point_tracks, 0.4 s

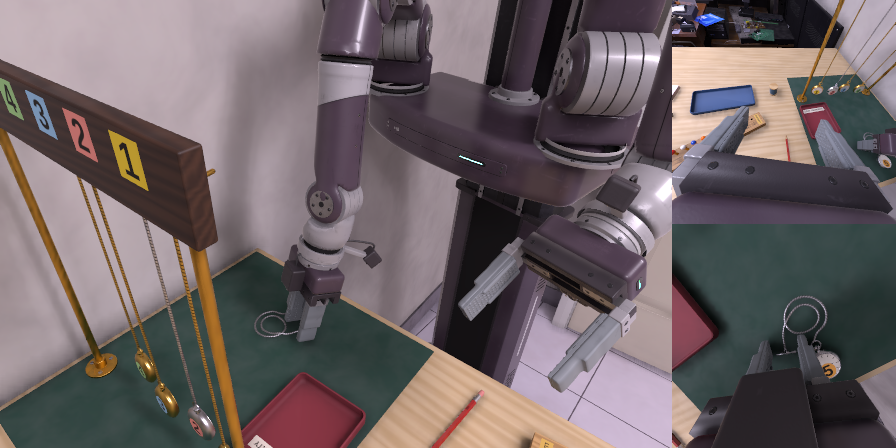R -57 159 724, -25 87 42, -47 -49 74, 38. L 168 107 425, -71 69 -10, -53 -45 72, 94. Camera 551, 0 -83 -55
0: (316.5, 259.7, 0.673)
1: (307.0, 334.2, 0.702)
2: (292.2, 310.8, 0.745)
10: (596.1, 247.0, 0.437)
11: (467.6, 301.3, 0.466)
12: (567.0, 377.7, 0.384)

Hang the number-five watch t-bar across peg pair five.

0: (316.0, 261.4, 0.674)
1: (306.8, 335.8, 0.704)
2: (292.1, 312.4, 0.746)
10: (596.1, 246.8, 0.437)
11: (467.6, 301.2, 0.466)
12: (567.0, 377.6, 0.384)
